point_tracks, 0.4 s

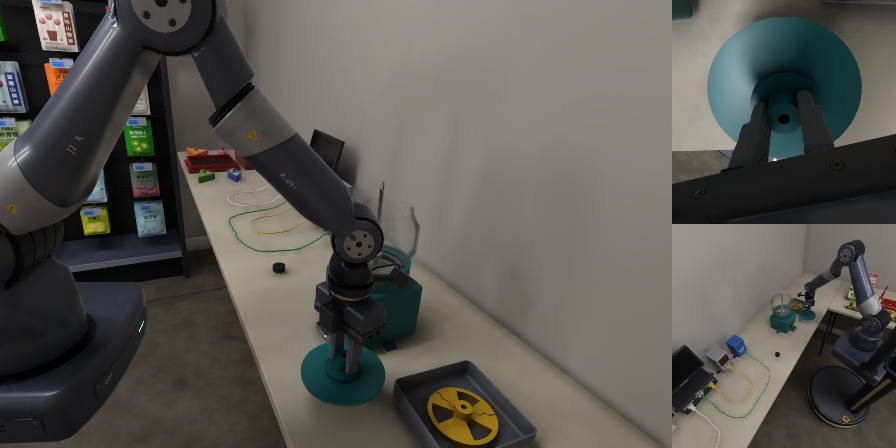R 14 217 620, -6 92 39, 64 33 -69, 26. Camera 518, 5 -92 -39
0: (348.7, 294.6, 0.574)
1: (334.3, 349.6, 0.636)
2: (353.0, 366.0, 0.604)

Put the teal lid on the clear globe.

0: (354.9, 230.9, 0.545)
1: (340.7, 296.3, 0.604)
2: (357.2, 308.1, 0.578)
